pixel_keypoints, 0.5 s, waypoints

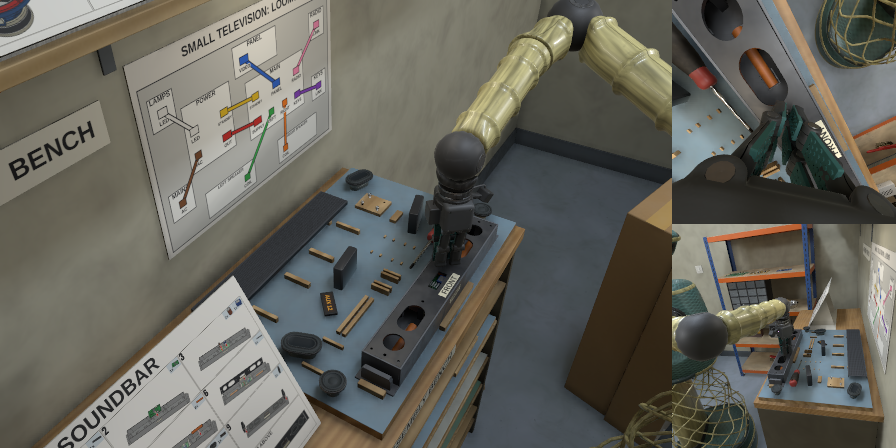R 220 61 1218, 1 78 62, 15 61 -78, 7. Base. Camera 897, -1 -78 -62

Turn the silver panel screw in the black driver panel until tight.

R617467507614537502607542512 B500500500
